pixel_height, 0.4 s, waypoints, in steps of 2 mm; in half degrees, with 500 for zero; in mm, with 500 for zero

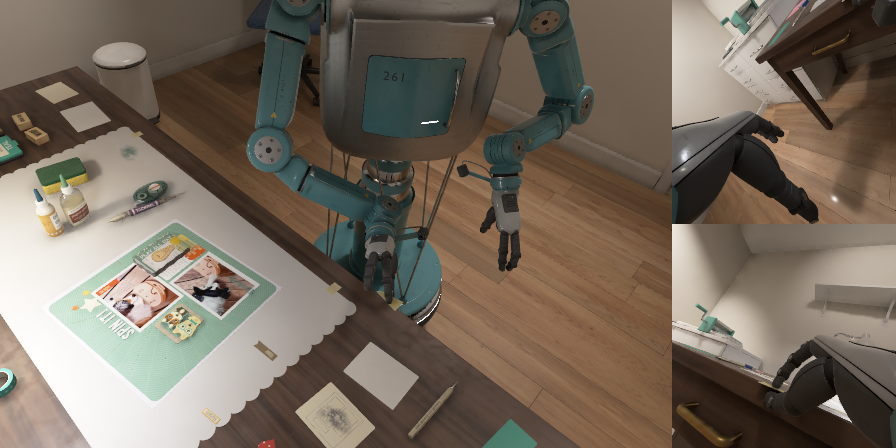R 125 743 569, 6 50 -86, -33 -81 -49, 54, tips 18 27 124, 21 45 120, 4 147 108. L 393 803 771, 0 100 0, -19 0 98, 96, tips 15 12 123, 21 -106 124, 4 -106 125. Camera 1498, 3 69 72, 100 -4 0

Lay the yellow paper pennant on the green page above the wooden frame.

R385298377500500500483t499508499i499495498m500500500 L493246347
